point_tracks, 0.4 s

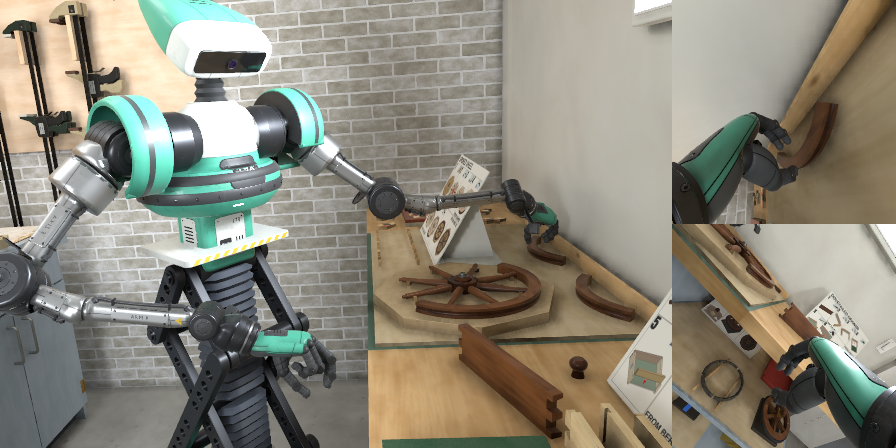R -36 283 937, 46 88 11, 88 -47 3, 26, tips 15 26 124, 24 67 125, 6 67 125, -10 40 66, -21 39 60. L 573 41 1512, 7 64 76, -98 19 -7, 33, tips 15 -23 124, 24 -71 125, 6 -71 125, -10 -40 66, -21 -39 60. Base. Camera 1344, -7 -97 -23
0: (282.1, 325.3, 0.924)
1: (302.7, 389.9, 0.936)
2: (325.9, 377.4, 0.938)
3: (0.015, 0.026, 0.124)
4: (0.024, 0.067, 0.125)
5: (0.006, 0.067, 0.125)
6: (-0.010, 0.040, 0.066)
7: (-0.021, 0.039, 0.060)
10: (546.4, 209.5, 1.420)
11: (527.5, 239.1, 1.510)
12: (545.3, 235.6, 1.514)
13: (0.015, -0.023, 0.124)
14: (0.024, -0.071, 0.125)
15: (0.006, -0.071, 0.125)
16: (-0.010, -0.040, 0.066)
17: (-0.021, -0.039, 0.060)
base: (0.000, 0.000, 0.000)

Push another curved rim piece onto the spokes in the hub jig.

0: (282.0, 325.4, 0.924)
1: (302.7, 390.0, 0.936)
2: (325.8, 377.5, 0.938)
3: (0.015, 0.027, 0.124)
5: (0.006, 0.068, 0.125)
6: (-0.010, 0.041, 0.066)
10: (546.9, 216.4, 1.424)
11: (528.1, 245.4, 1.514)
12: (546.0, 242.0, 1.517)
14: (0.024, -0.072, 0.125)
15: (0.006, -0.072, 0.125)
17: (-0.021, -0.039, 0.059)
